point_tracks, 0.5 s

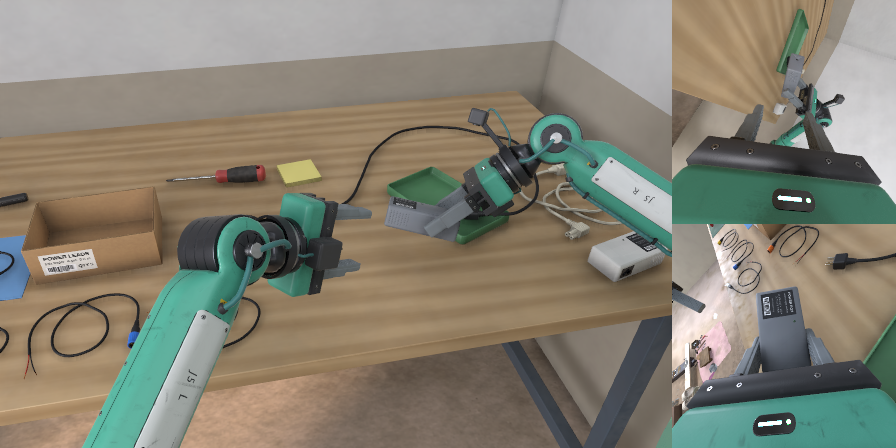R 151 -5 862, -78 55 30, 15 -30 94, 60. L 24 20 718, 65 -3 76, 20 -96 -22, 60. Camera 1417, -1 -80 -60
0: (499.8, 174.7, 0.826)
1: (433.1, 227.9, 0.825)
2: (432.2, 212.4, 0.900)
10: (286.3, 244.3, 0.627)
11: (360.0, 208.6, 0.709)
12: (347.2, 267.6, 0.726)

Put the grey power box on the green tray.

0: (497.4, 159.4, 0.871)
1: (430.3, 202.5, 0.913)
2: (443.5, 188.9, 0.970)
10: (286.2, 244.3, 0.627)
11: (360.0, 208.7, 0.709)
12: (347.2, 267.7, 0.726)
